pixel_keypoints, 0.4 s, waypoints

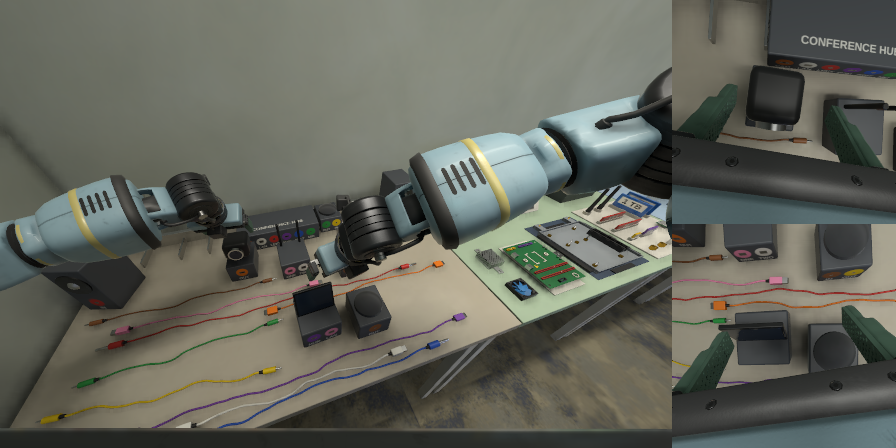R 0 89 493, -23 40 89, 88 -31 37, 110. L -287 18 616, -9 32 94, 98 -12 14, 90. Base. Head 0 40. Camera 590, 0 -76 -64

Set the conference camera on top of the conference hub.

R515534500 L381490549417507543376517536
